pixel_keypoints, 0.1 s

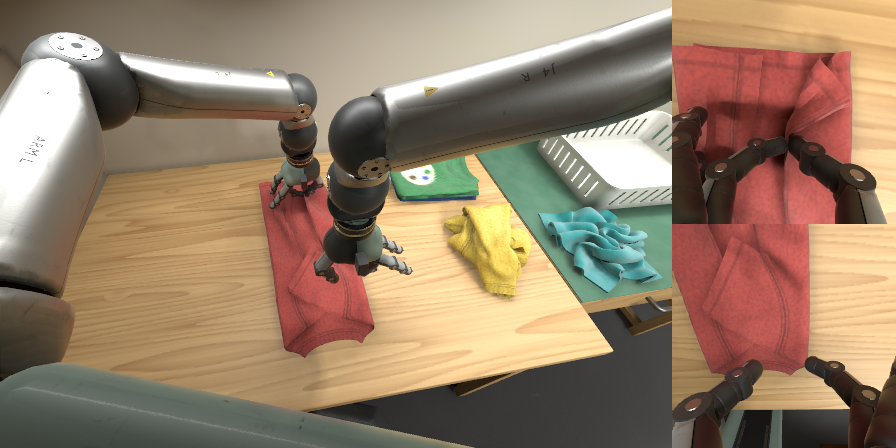R 25 91 535, 0 61 79, 97 -18 14, 39, tips 0 -29 145, 23 103 129, 0 28 147, -23 103 129. L -90 -83 781, -6 44 90, 97 -17 15, 0, tips 0 12 143, 23 -78 145, 0 -4 141, -23 -84 143. Base. Head 10 52. Camera 601, 0 -61 -79

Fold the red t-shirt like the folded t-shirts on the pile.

R516516500496577499529567501t500500500i500500500m500501500r500500500 L464412500t500498500i500485491m500498502r500489492 B500500500
